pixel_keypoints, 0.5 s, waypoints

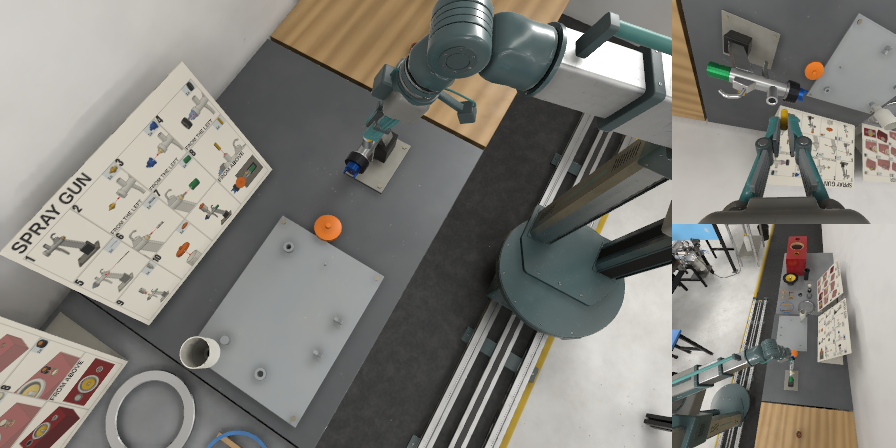R 63 -158 673, -34 25 91, -17 93 -32, 10. Base. Camera 856, 0 -32 -95

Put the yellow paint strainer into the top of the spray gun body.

R572289528538337523535356526 B500500500
